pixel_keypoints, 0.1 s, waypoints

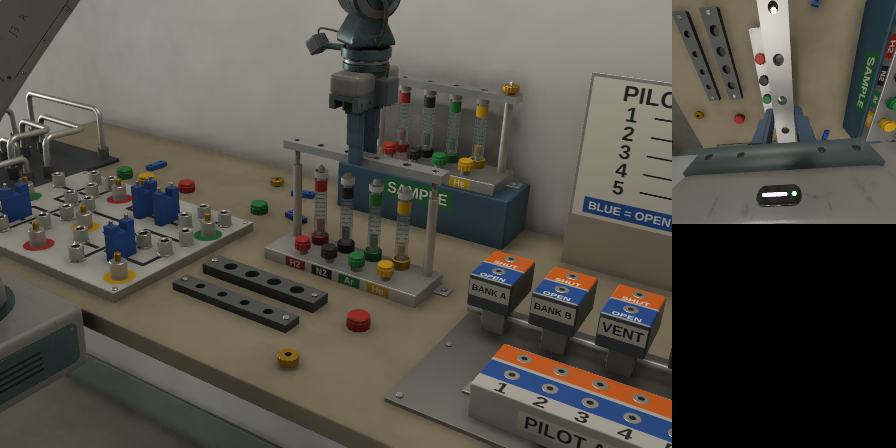R 38 -102 1073, -2 92 40, 55 -32 77, 27. Base. Camera 1369, 3 -92 -40

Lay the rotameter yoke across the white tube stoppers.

R529296510521421520529415500 B500500500
